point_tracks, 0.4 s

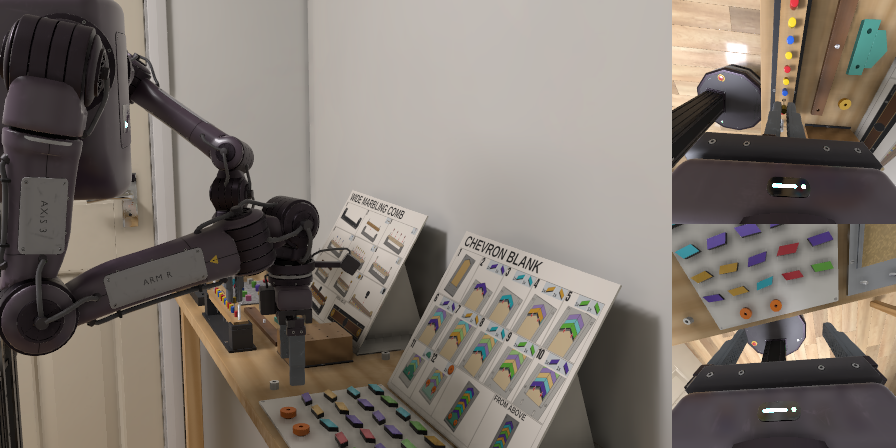R -64 201 1237, 1 99 17, 17 16 -97, 110. L -205 145 1721, 2 99 17, 94 -7 33, 8. Base. Camera 531, -1 -99 -17
0: (289.6, 281.0, 1.217)
1: (286.1, 347.9, 1.300)
2: (296.6, 376.7, 1.174)
10: (231.1, 236.2, 1.701)
11: (239.9, 293.9, 1.725)
12: (226.5, 295.3, 1.716)
base: (0.000, 0.000, 0.000)

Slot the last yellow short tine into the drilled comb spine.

0: (289.4, 281.0, 1.217)
1: (286.0, 347.9, 1.300)
2: (296.6, 376.7, 1.174)
10: (231.5, 247.6, 1.705)
11: (242.8, 304.8, 1.731)
12: (224.1, 306.7, 1.718)
